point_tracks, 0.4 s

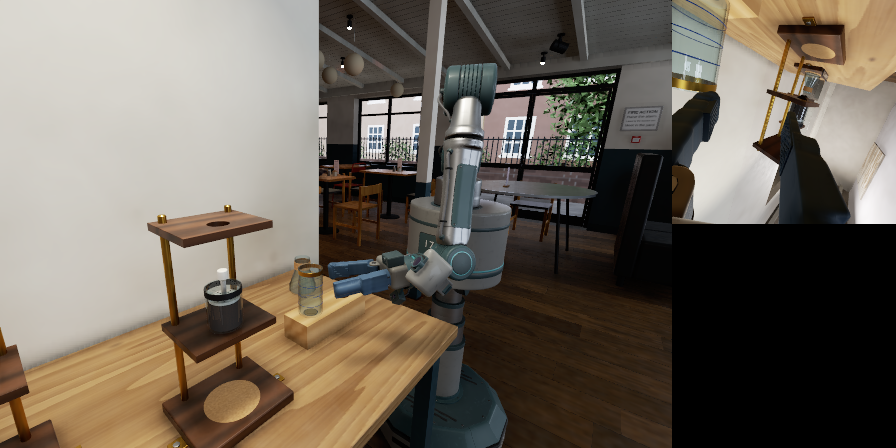R 7 125 616, -96 19 -22, 26 25 -93, 74. Camera 456, 1 -97 -25
0: (394.5, 273.1, 0.643)
1: (332.3, 277.2, 0.660)
2: (345.5, 298.2, 0.573)

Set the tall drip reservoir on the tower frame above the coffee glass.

0: (390.6, 278.0, 0.714)
1: (335.0, 279.9, 0.740)
2: (343.9, 299.1, 0.651)
